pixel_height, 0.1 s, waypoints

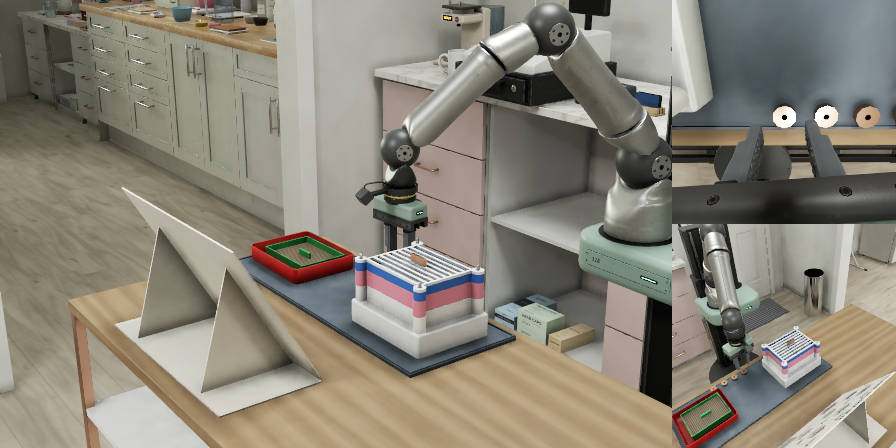R 112 700 1810, 0 100 0, -63 0 78, 38. Base. Camera 771, -1 33 94, 100 2 0

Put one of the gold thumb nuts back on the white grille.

R399264052500512500500 B500500500
